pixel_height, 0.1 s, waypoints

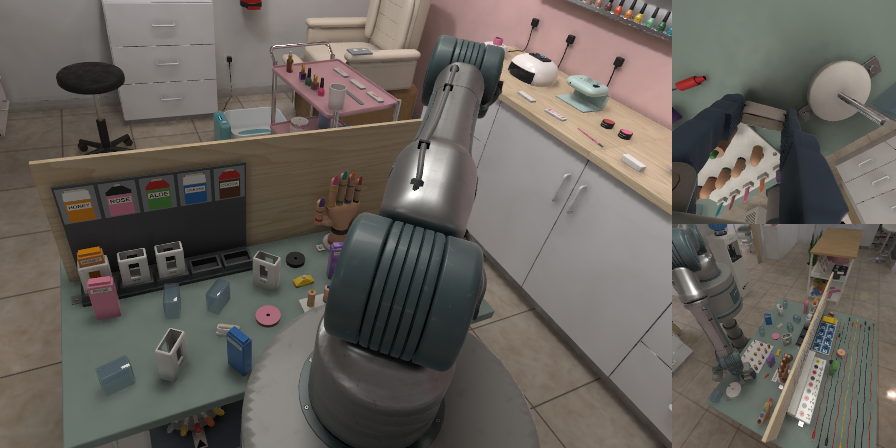R 279 836 836, 2 100 -7, 86 -6 -51, 49. Base. Camera 878, 7 63 77, 99 -12 0

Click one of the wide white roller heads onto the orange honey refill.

R405266082499518500490 B500500500
